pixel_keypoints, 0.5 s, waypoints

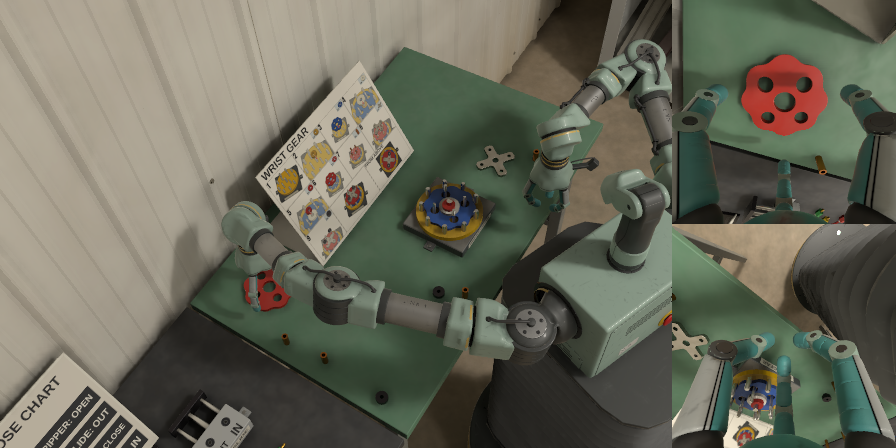R 489 -55 1856, 11 56 82, -41 78 -48, 26, tips 0 -21 147, 18 10 146, -18 10 147. L -170 130 1896, 11 56 82, 94 -33 10, 135, tips 0 76 146, 66 -38 147, -65 -38 146. Base. Camera 1676, -11 -56 -82

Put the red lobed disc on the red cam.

R714416500711451501705477499t500500500i500500500m500501500 L423554522461577521403607521t500499500i500500500m500500501 B500500500
